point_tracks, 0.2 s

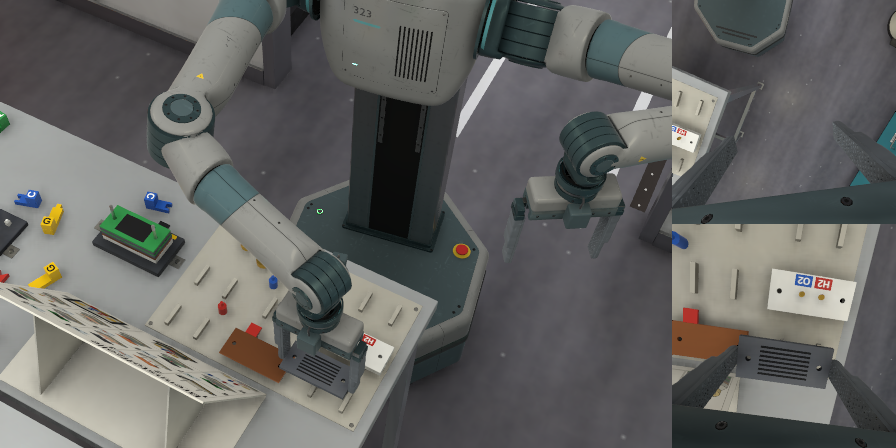R -28 236 1498, -2 59 81, 88 39 -26, 119. L 341 42 1439, -2 58 81, 100 -5 6, 128. Base. Camera 2279, 2 -58 -81
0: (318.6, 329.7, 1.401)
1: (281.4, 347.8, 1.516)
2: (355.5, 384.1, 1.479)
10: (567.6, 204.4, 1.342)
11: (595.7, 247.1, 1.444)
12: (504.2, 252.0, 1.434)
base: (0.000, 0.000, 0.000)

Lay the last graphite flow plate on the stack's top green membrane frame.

0: (283.6, 298.2, 1.412)
1: (250.8, 318.5, 1.527)
2: (321.0, 352.6, 1.493)
10: (567.0, 204.0, 1.342)
11: (595.2, 246.8, 1.444)
12: (503.6, 251.7, 1.434)
